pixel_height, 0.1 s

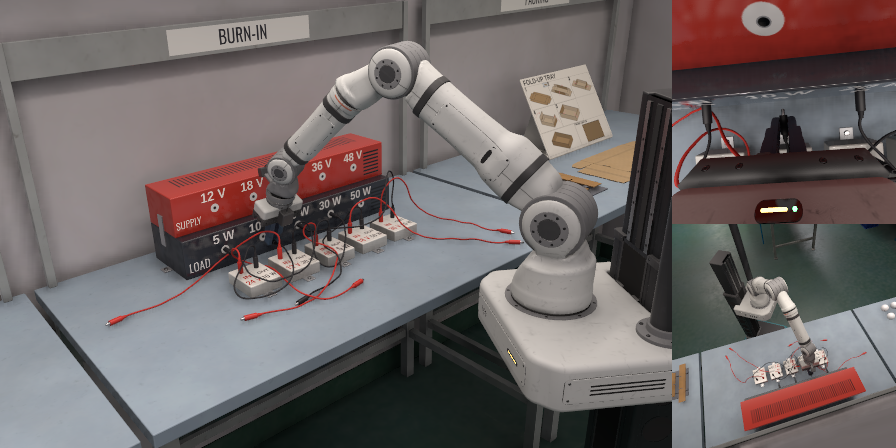R -182 652 1464, -24 93 29, 78 0 63, 11. Base. Camera 708, -1 39 92, 100 4 0

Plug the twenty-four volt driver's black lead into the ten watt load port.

R269236056500500500490 B500500500
